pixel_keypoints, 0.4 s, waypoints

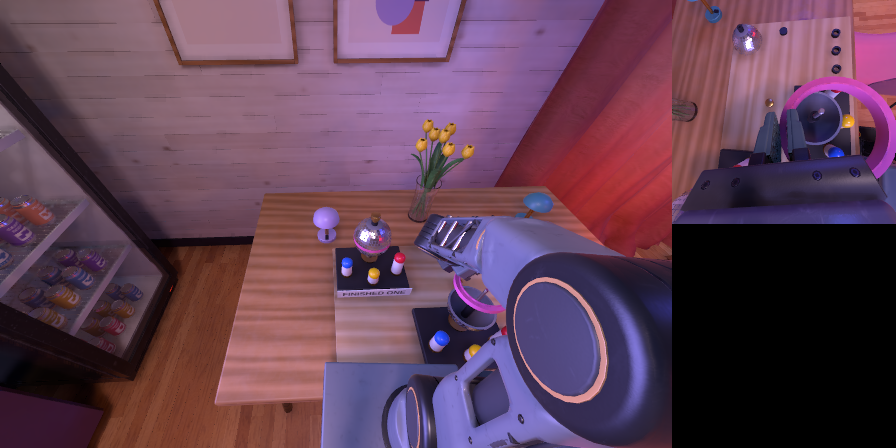R 327 94 592, 70 36 62, 22 71 -67, 11. Base. Camera 776, 0 -68 -73

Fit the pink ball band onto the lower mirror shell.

R615556590631570571636579586 B500500500
